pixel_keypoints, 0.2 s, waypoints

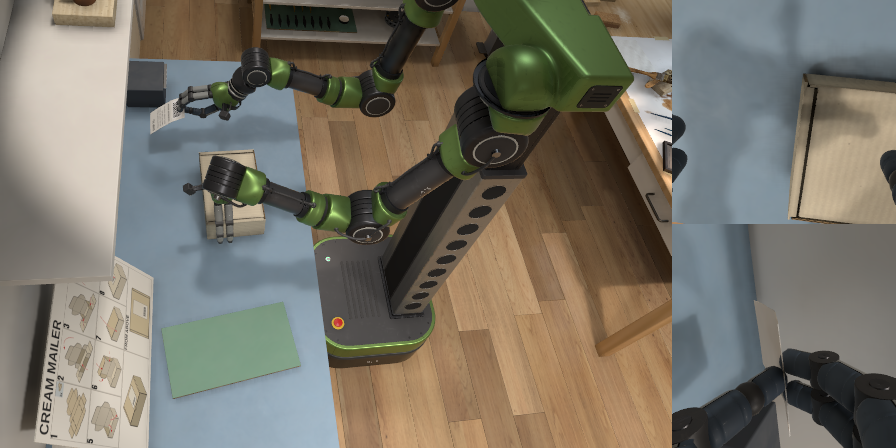R -406 -312 1479, -97 22 8, -18 -47 -87, 0, tips 0 -7 144, 12 6 146, -12 6 146. L -279 -25 1359, -15 58 80, -21 -81 54, 125, tips 0 72 146, 12 -70 147, -12 -71 147. Base. Camera 1313, 17 -52 -84

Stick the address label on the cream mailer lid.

R415351473373370474370363474t500507496i500493497m500492497 L385437500383451499389518502t500500500i500500500m500500500 B500500500
